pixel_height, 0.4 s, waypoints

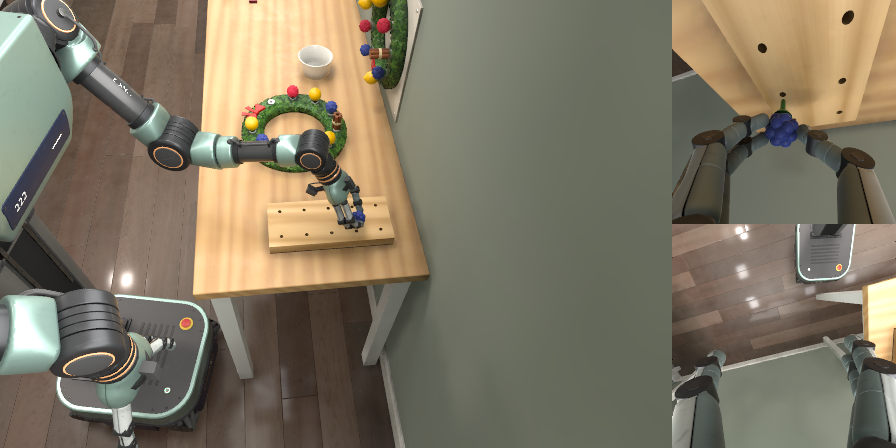R -230 706 177, 0 100 0, 8 0 100, 126, tips 0 -75 146, 12 74 147, -12 74 147. L 115 947 680, 50 86 -12, 23 0 97, 28, tips 0 21 145, 12 -24 146, -12 -24 146. Base. Camera 1048, 5 82 57, 100 -6 0

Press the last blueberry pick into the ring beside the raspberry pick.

R146391342500500500500 L357212109500500500485t500471486i500524491m500524491 B500500500
